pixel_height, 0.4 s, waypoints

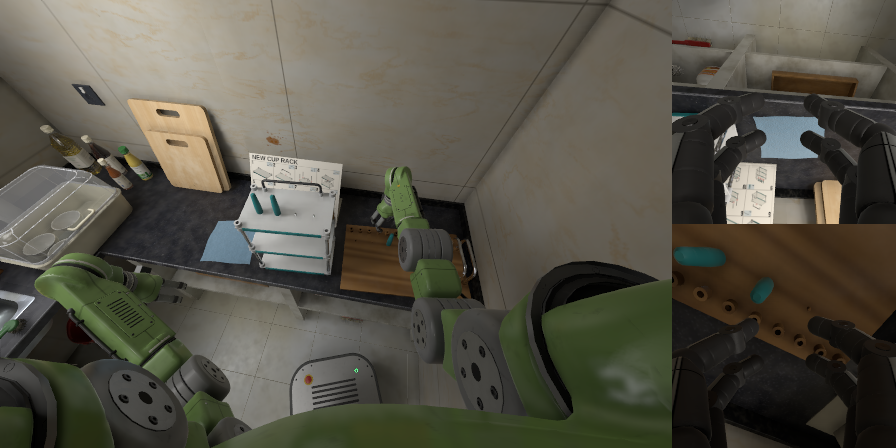R 209 760 539, 1 100 0, -91 1 -40, 40, tips 18 -28 147, 18 28 147, -18 27 146, -18 -28 146. L -477 651 217, 2 97 23, -99 0 11, 32, tips 18 24 146, 18 -24 147, -18 -24 146, -18 24 146. Base. Camera 896, 1 82 58, 100 -1 0

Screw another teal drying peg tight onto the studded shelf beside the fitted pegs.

R385224135500500501501t500500499i500500500m500500500r500500500 L171291249500500501501t500500500i500500500m500500500r500499500 B489470499
